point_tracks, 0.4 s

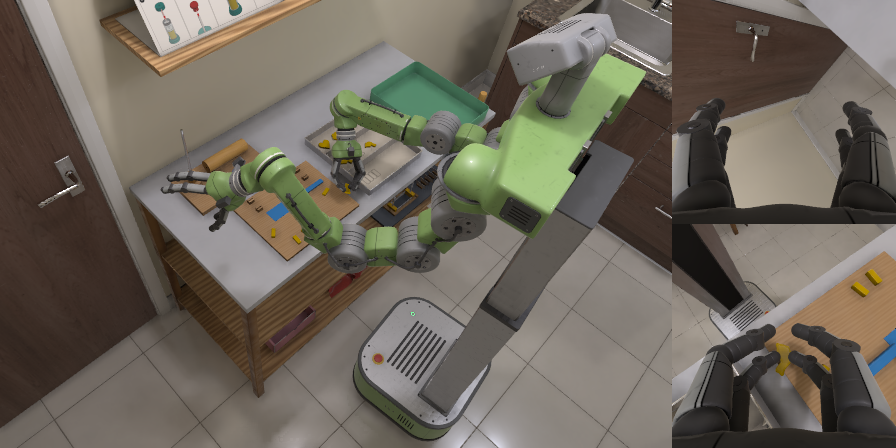R 37 -121 1644, 4 96 29, -98 9 -16, 17, tips 18 -16 146, 18 16 147, -18 12 147, -18 -12 148. L -333 -48 1203, -80 25 54, 57 58 58, 126, tips 18 74 147, 18 -74 147, -18 -74 147, -18 74 147. Base. Camera 2190, 8 -58 -81
0: (345.5, 147.7, 1.609)
1: (352.3, 184.7, 1.647)
2: (341.1, 185.6, 1.641)
3: (0.018, -0.016, 0.146)
4: (0.018, 0.016, 0.147)
5: (-0.018, 0.012, 0.147)
6: (-0.018, -0.012, 0.148)
10: (228.2, 187.6, 1.139)
11: (214.7, 220.7, 1.246)
12: (168.9, 183.0, 1.161)
13: (0.018, 0.074, 0.147)
14: (0.018, -0.074, 0.147)
15: (-0.018, -0.074, 0.147)
16: (-0.018, 0.074, 0.147)
base: (0.000, 0.000, 0.000)

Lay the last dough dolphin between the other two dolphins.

0: (354.4, 138.7, 1.627)
1: (354.3, 176.6, 1.660)
2: (342.9, 174.9, 1.660)
4: (0.018, 0.016, 0.146)
5: (-0.018, 0.006, 0.145)
6: (-0.018, -0.006, 0.146)
10: (228.5, 187.3, 1.139)
11: (214.9, 220.4, 1.246)
12: (169.2, 182.7, 1.161)
